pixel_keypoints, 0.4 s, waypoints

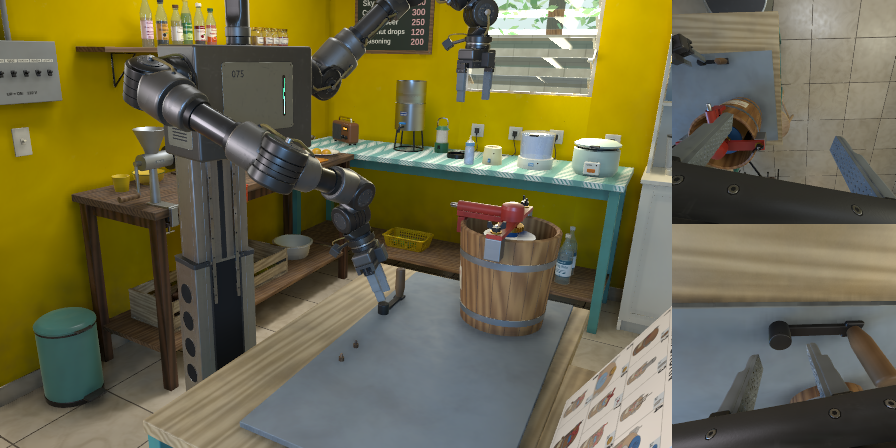R 116 168 1381, 38 91 17, 27 -29 92, 50. L 369 -343 1489, -1 95 30, 72 -20 67, 110. Base. Camera 640, 1 -95 -30

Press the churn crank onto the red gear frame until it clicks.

R527548504543621504548604504 B500500499
